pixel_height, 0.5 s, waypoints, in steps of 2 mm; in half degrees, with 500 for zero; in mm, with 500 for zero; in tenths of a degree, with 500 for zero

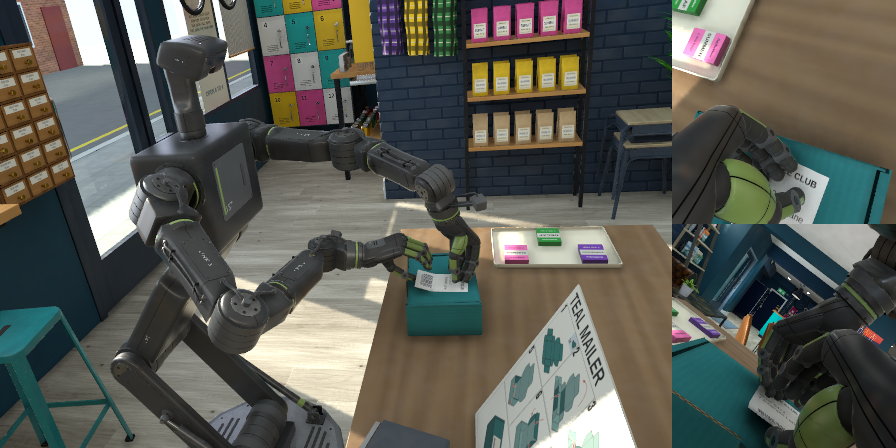R 117 596 1077, 69 73 3, 73 -69 3, 31, tips 9 22 124, 21 67 125, 4 67 125, -13 68 122, -27 70 110. L 201 607 1036, -21 93 -31, -73 -36 -58, 14, tips 15 -32 124, 21 -61 125, 4 -61 125, -13 -63 122, -28 -65 110. Base. Camera 1523, -5 40 92, 99 12 0

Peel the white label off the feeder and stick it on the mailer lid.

R412267463500500500499t506503500i500501500m500501500r500501500l500501500 L460278455500500500509t500500500i501493501m500491503r501500499l500500500 B500500500
